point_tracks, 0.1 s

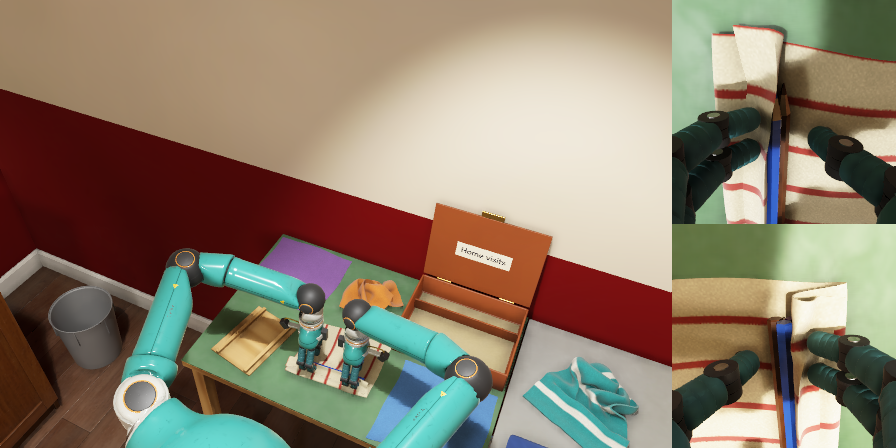R 49 383 1538, -1 75 67, -37 62 -70, 31, tips 0 -25 145, 12 23 147, -12 23 147. L -60 350 1572, 0 75 67, 36 -62 69, 30, tips 0 24 145, 12 -23 146, -12 -23 147. Base. Camera 1336, 0 -75 -66
0: (355.6, 344.2, 1.458)
1: (357.6, 365.2, 1.556)
2: (350.8, 380.9, 1.521)
3: (0.000, -0.025, 0.145)
4: (0.012, 0.023, 0.147)
5: (-0.012, 0.023, 0.147)
10: (310.6, 328.2, 1.492)
11: (315.7, 349.8, 1.590)
12: (308.1, 364.7, 1.555)
13: (0.000, 0.024, 0.145)
14: (0.012, -0.023, 0.146)
15: (-0.012, -0.023, 0.147)
base: (0.000, 0.000, 0.000)

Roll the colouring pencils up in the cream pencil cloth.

0: (355.5, 343.9, 1.459)
1: (357.5, 364.9, 1.557)
2: (350.7, 380.6, 1.521)
4: (0.012, 0.024, 0.147)
5: (-0.012, 0.024, 0.147)
10: (310.7, 328.2, 1.492)
11: (315.7, 349.8, 1.590)
12: (308.2, 364.7, 1.555)
